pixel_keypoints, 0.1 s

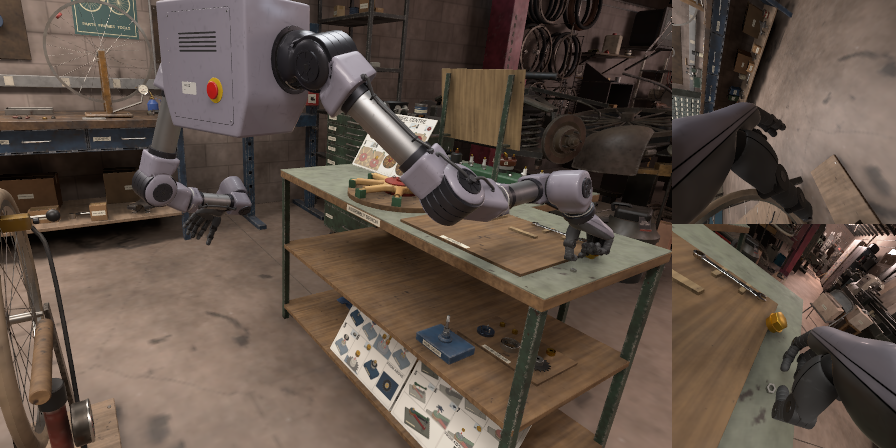R 591 90 1033, -3 94 34, 92 -10 37, 10, tips 15 29 108, 22 64 110, 5 43 74, -11 40 66, -27 38 59. L -472 52 1493, -37 92 -10, 62 17 -77, 96, tips 15 12 123, 26 -105 124, 5 -106 125, -16 -106 122, -40 -102 103. Base. Camera 1232, 4 -94 -33

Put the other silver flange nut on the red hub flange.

R750486501734556500744553502t500500500i500500500m500500500r500500500l500500499 L380474500m500500500
